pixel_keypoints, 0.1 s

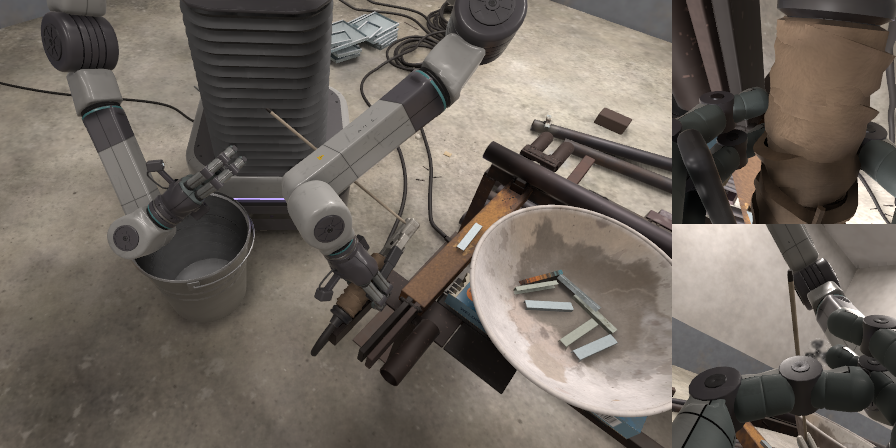R -175 -120 736, 79 -61 -12, 13 35 -93, 0, tips 0 28 105, 12 33 146, -12 33 146. L 65 129 774, 38 61 70, -69 -32 65, 28, tips 0 32 144, 12 -16 145, -12 -10 146. Camera 1047, 6 -64 -76

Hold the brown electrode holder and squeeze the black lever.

R363461531408390517406396512t500500499i500500501m500500501 L509554496525596495539607511t500486497i500503500m500507499
